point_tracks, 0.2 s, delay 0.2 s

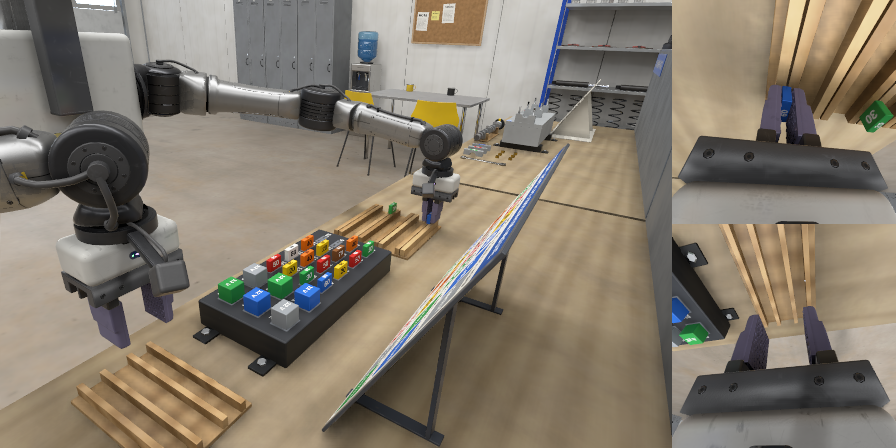R -210 99 435, -3 91 41, -55 33 -77, 40. L 225 -21 974, -3 91 41, -84 -25 48, 10. Base. Camera 409, 3 -91 -41
0: (114.6, 212.1, 0.385)
1: (160.5, 303.5, 0.458)
2: (108.3, 332.1, 0.412)
10: (437.1, 164.9, 0.925)
11: (424.4, 212.7, 0.981)
12: (436.5, 215.7, 0.967)
base: (0.000, 0.000, 0.000)

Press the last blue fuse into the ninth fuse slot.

0: (114.4, 212.0, 0.385)
1: (160.3, 303.5, 0.458)
2: (108.1, 332.1, 0.411)
10: (437.3, 162.4, 0.922)
11: (426.5, 210.9, 0.976)
12: (434.6, 212.9, 0.966)
